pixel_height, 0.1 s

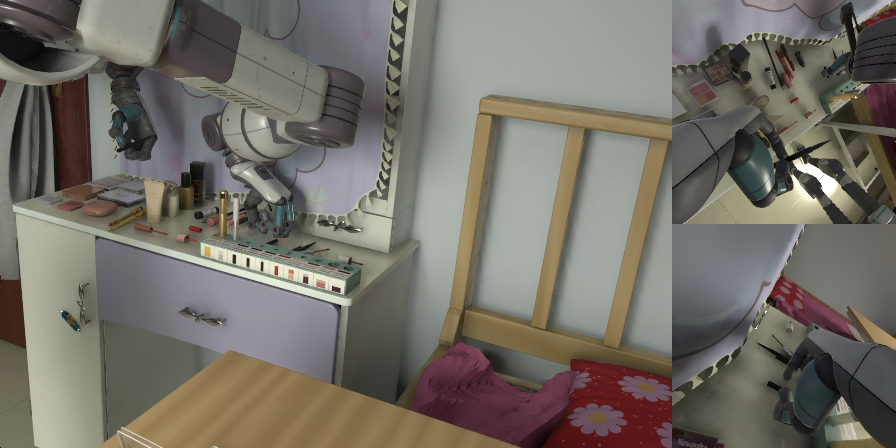R -107 529 1408, 0 100 0, 82 0 -57, 5, tips 24 40 132, 27 76 135, 8 54 92. L -447 378 1483, -15 39 -91, -49 -83 -27, 0, tips 25 -46 133, 29 -68 136, 9 -56 79. Base. Camera 551, 3 33 94, 100 -8 0

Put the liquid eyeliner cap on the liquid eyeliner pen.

R268236021500500500502t500500500i500502500m500500501 L121149173t501493497i501509495m500500500 B500500500
